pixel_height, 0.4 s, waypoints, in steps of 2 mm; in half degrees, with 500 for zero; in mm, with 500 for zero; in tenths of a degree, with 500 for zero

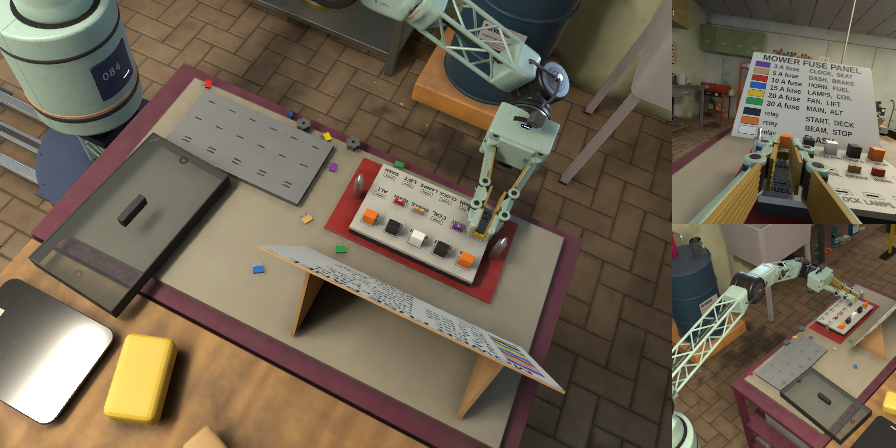R 338 869 504, -43 10 -90, -90 0 43, 17. Base. Camera 1800, 7 87 49, 100 -8 0

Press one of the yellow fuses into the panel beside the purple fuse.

R480226458500500500483 B500500500
